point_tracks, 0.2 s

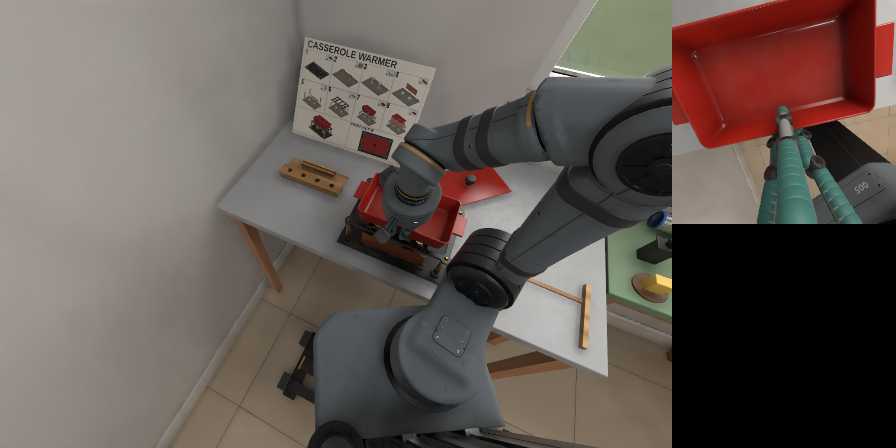R 149 16 684, 7 39 92, 99 -11 -4, 15. Base. Head -4 58. Camera 1518, 0 -53 -85
0: (405.0, 208.0, 0.573)
1: (390.1, 230.6, 0.684)
2: (404.8, 229.1, 0.683)
base: (0.000, 0.000, 0.000)
head: (-0.071, 1.013)

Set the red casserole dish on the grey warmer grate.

0: (404.9, 208.4, 0.572)
1: (387.9, 231.0, 0.683)
2: (407.3, 228.9, 0.681)
head: (-0.072, 1.013)
